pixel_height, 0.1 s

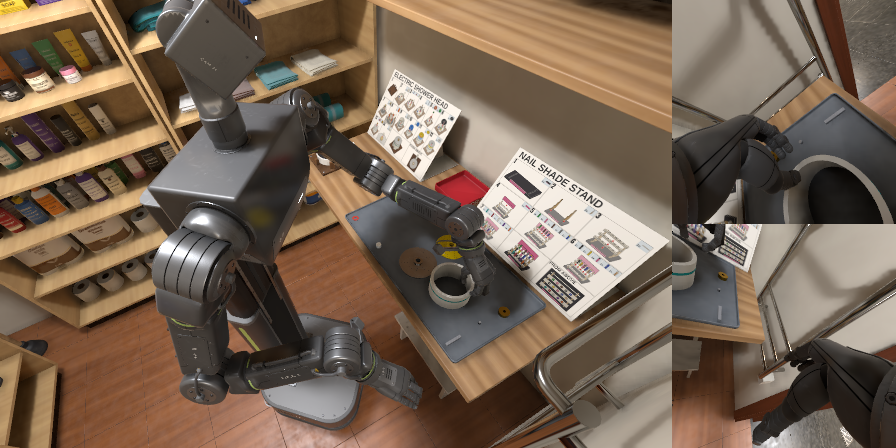R 40 787 203, 0 100 0, 96 0 -27, 81, tips 13 -10 103, 18 89 104, 3 90 105, -11 90 102, -24 88 86. L 271 811 447, -6 99 11, -53 -13 84, 23, tips 13 -22 105, 20 -57 105, 6 -57 106, -8 -34 55, -18 -33 50. Base. Camera 925, -8 75 65, 99 11 0

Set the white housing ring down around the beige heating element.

R393383137t500500500 L469286112500500500501t500501500r500500499l500500499 B500500500
